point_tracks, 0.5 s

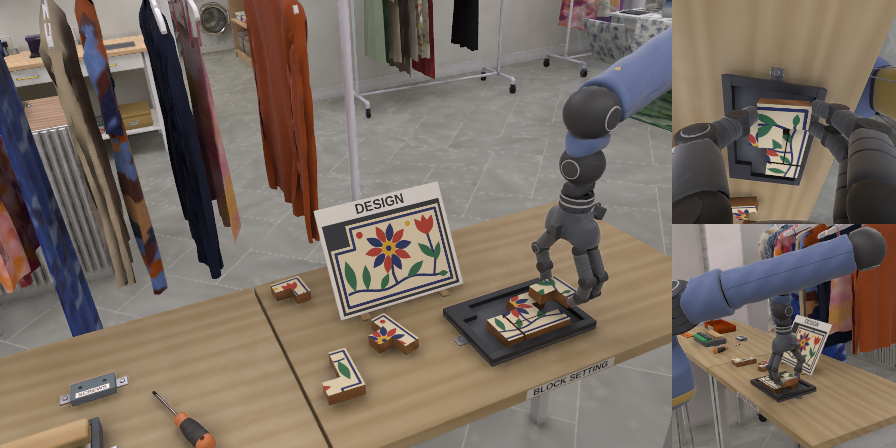R 456 121 1141, 6 87 49, 44 42 -79, 66, tips 0 -44 176, 15 44 178, -15 44 178. Base. Camera 764, -8 -88 -48
0: (570.0, 231.9, 1.081)
1: (545.9, 272.8, 1.175)
2: (578.3, 294.3, 1.107)
3: (0.000, -0.044, 0.176)
4: (0.015, 0.044, 0.178)
5: (-0.015, 0.044, 0.178)
base: (0.000, 0.000, 0.000)

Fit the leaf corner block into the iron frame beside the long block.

0: (574.8, 237.1, 1.075)
1: (554.3, 279.7, 1.162)
2: (579.4, 298.3, 1.104)
3: (0.000, -0.034, 0.175)
4: (0.015, 0.034, 0.177)
5: (-0.015, 0.034, 0.177)
